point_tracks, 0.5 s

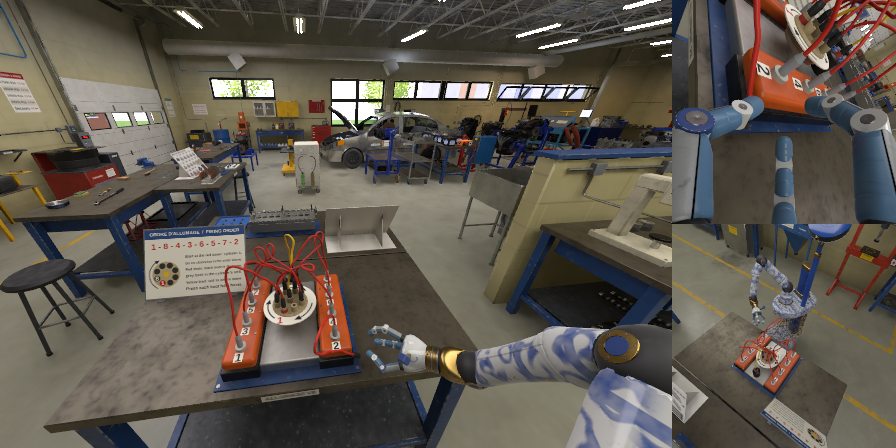R 113 352 661, -83 5 55, 38 -67 64, 44, tips 0 -30 147, 26 15 147, -26 15 147. Base. Camera 752, 0 -89 -46
0: (415.2, 353.2, 0.594)
1: (370.2, 353.5, 0.640)
2: (376.2, 331.7, 0.681)
3: (0.000, -0.030, 0.147)
4: (0.026, 0.015, 0.147)
5: (-0.026, 0.015, 0.147)
base: (0.000, 0.000, 0.000)

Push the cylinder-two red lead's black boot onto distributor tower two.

0: (413.2, 377.0, 0.606)
1: (369.4, 371.3, 0.659)
2: (375.5, 348.1, 0.689)
5: (-0.026, 0.015, 0.146)
